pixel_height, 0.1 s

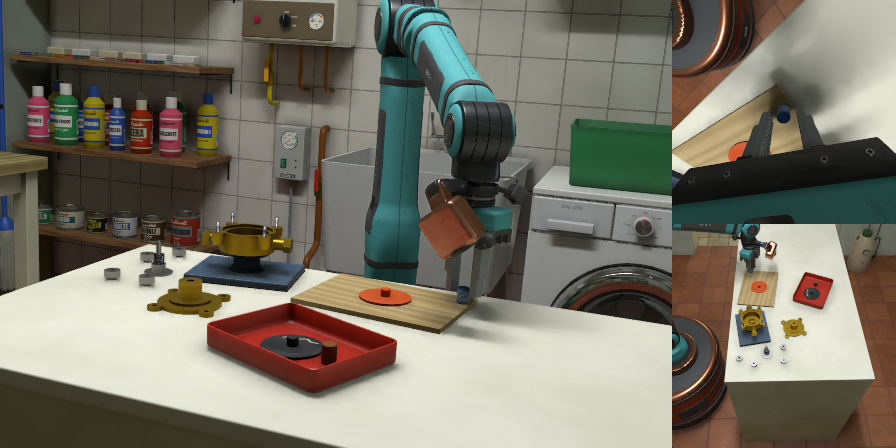R 205 316 1125, 0 100 0, 70 0 -71, 32. Camera 351, 1 21 98, 100 -6 0

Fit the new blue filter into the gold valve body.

R463285034500500500481
